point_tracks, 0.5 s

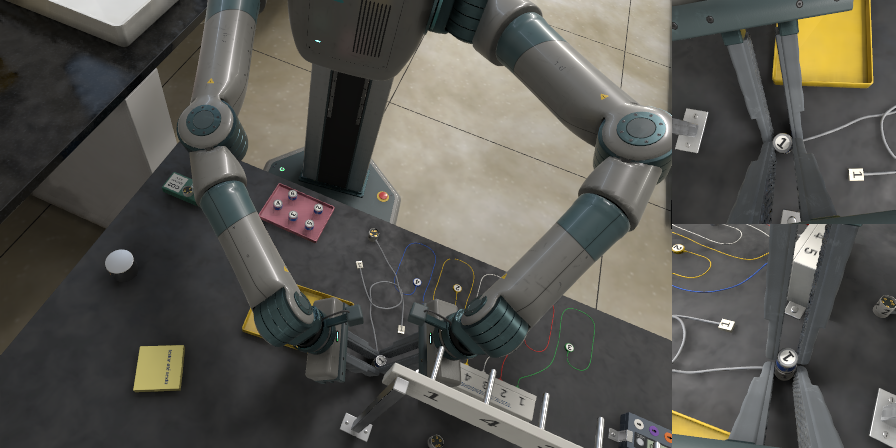R 65 258 861, 55 47 69, -8 85 -52, 21. L 95 250 844, -49 42 76, 9 -84 53, 18. Base. Camera 874, 12 -52 -85
0: (334.5, 342.7, 0.779)
1: (370.5, 350.9, 0.872)
2: (369.7, 372.8, 0.851)
10: (429.2, 345.5, 0.752)
11: (387.3, 349.8, 0.854)
12: (386.6, 370.8, 0.834)
base: (0.000, 0.000, 0.000)

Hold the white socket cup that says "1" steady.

0: (334.7, 342.5, 0.779)
1: (370.5, 356.1, 0.867)
2: (370.1, 366.9, 0.856)
10: (427.4, 346.7, 0.757)
11: (386.3, 355.7, 0.854)
12: (386.0, 366.6, 0.844)
